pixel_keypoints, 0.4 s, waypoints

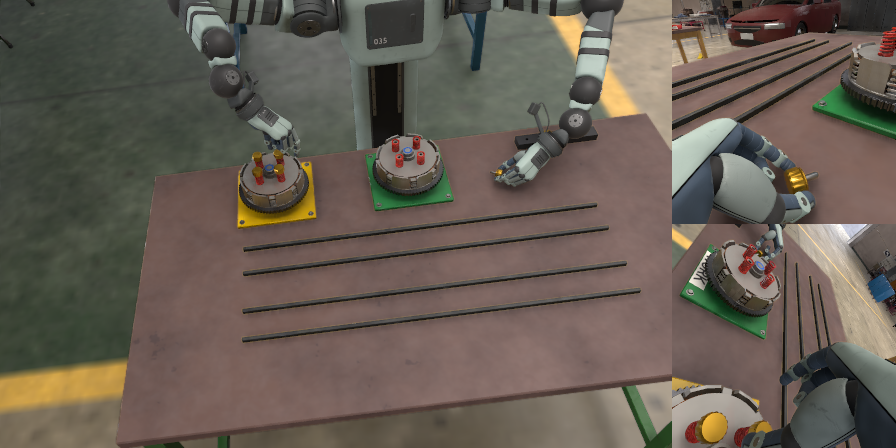R -120 -171 1302, 9 62 78, 91 28 -32, 35, tips 12 6 105, 12 72 106, 5 36 62, -9 34 55. L 398 -122 1388, -58 26 77, 39 -74 54, 12, tips 12 -21 104, 13 -55 106, 5 -36 62, -8 -34 56. Base. Camera 1052, -9 -62 -78

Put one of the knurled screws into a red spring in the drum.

R438326500435382501458391499t500500500i500500500m500500499r500500499 L704398500662419498661428502t501487496i502514495m500500497r500500497 B500500500
